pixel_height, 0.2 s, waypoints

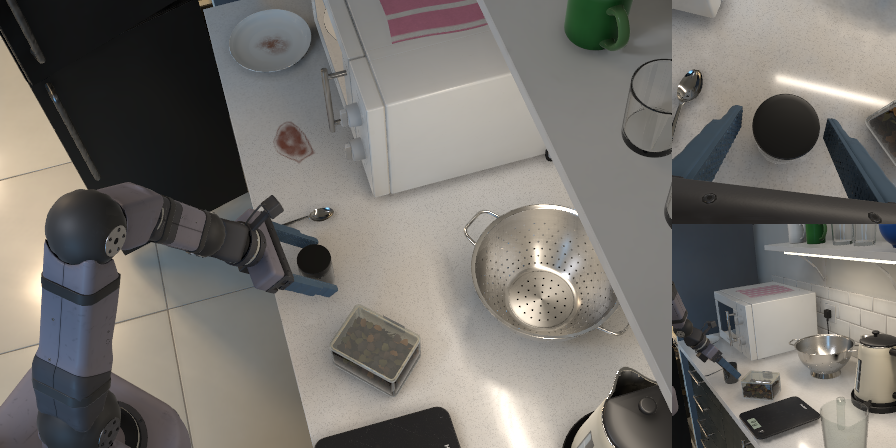R -148 1398 771, 56 80 21, 34 1 -94, 88. Camera 1443, -7 85 52, 100 8 0

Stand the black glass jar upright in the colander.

R318265045500500500460
